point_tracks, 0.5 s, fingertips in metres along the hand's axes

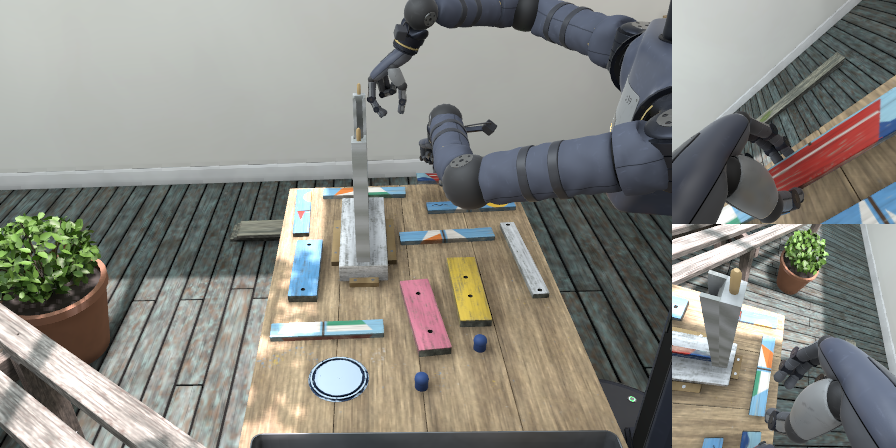R 128 -265 1425, 22 92 32, -89 5 46, 30, tips 15 24 125, 23 69 125, 6 69 125, -10 40 66, -22 39 60. L 260 -121 1527, 3 83 56, -3 56 -83, 32, tips 15 -21 124, 23 -68 125, 6 -68 125, -10 -40 60, -21 -40 54. Base. Camera 779, -5 -85 -53
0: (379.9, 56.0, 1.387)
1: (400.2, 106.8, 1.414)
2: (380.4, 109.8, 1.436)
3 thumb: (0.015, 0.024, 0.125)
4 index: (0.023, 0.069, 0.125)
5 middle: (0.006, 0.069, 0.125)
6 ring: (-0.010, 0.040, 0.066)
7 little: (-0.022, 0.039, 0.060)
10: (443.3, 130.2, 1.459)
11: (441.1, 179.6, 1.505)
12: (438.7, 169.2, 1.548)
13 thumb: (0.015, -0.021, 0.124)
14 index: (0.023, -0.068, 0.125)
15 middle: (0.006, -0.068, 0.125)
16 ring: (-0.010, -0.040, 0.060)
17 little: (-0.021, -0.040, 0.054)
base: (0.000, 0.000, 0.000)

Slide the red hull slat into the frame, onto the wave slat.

0: (379.9, 56.1, 1.386)
1: (400.3, 106.8, 1.413)
2: (380.3, 109.8, 1.436)
3 thumb: (0.015, 0.024, 0.124)
7 little: (-0.021, 0.039, 0.060)
10: (450.6, 129.1, 1.321)
11: (430.5, 171.7, 1.403)
12: (425.3, 159.2, 1.422)
13 thumb: (0.018, -0.049, 0.116)
14 index: (0.022, -0.054, 0.121)
15 middle: (0.005, -0.057, 0.121)
16 ring: (-0.010, -0.041, 0.057)
17 little: (-0.021, -0.041, 0.051)
base: (0.000, 0.000, 0.001)
